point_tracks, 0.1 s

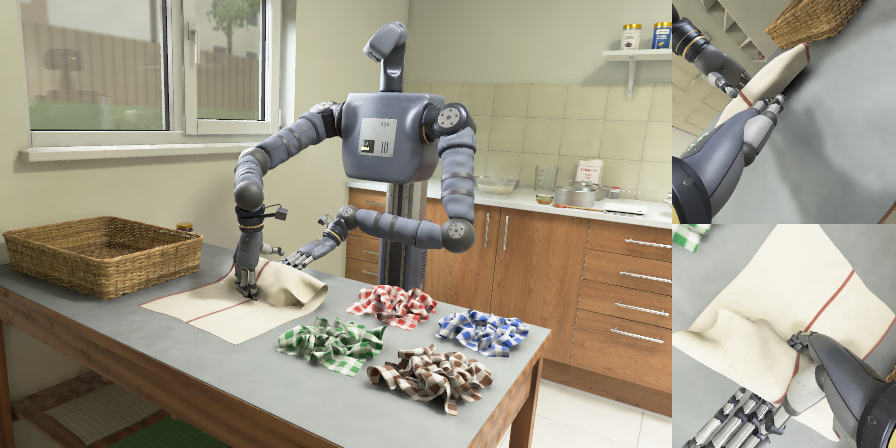R -175 133 1320, 36 61 70, -44 78 -45, 96, tips 15 -23 118, 21 116 118, 4 115 120, -13 118 115, -27 111 97. L -89 161 1439, -18 98 10, 80 8 60, 30, tips 56 -103 74, 27 -143 97, 5 -153 102, -18 -144 97, -40 -122 85. Base. Camera 463, 4 -98 -21
0: (245.2, 247.4, 1.235)
1: (278.6, 256.1, 1.346)
2: (256.1, 292.9, 1.294)
3: (0.015, -0.023, 0.118)
4: (0.021, 0.116, 0.118)
5: (0.004, 0.115, 0.120)
6: (-0.013, 0.118, 0.115)
7: (-0.027, 0.111, 0.097)
10: (310.8, 238.7, 1.427)
11: (310.7, 280.2, 1.454)
12: (296.0, 279.9, 1.424)
13: (0.056, -0.103, 0.074)
14: (0.027, -0.143, 0.097)
15: (0.005, -0.153, 0.102)
16: (-0.018, -0.144, 0.097)
17: (-0.040, -0.122, 0.085)
base: (0.000, 0.000, 0.000)

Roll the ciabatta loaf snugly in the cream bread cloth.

0: (244.6, 247.3, 1.234)
1: (278.1, 256.1, 1.344)
2: (255.6, 292.9, 1.292)
4: (0.022, 0.118, 0.116)
5: (0.004, 0.122, 0.117)
6: (-0.013, 0.117, 0.116)
7: (-0.028, 0.114, 0.094)
10: (310.7, 238.8, 1.426)
11: (310.5, 280.3, 1.453)
12: (295.9, 280.0, 1.424)
13: (0.056, -0.104, 0.074)
15: (0.004, -0.153, 0.102)
16: (-0.018, -0.145, 0.097)
17: (-0.040, -0.122, 0.086)
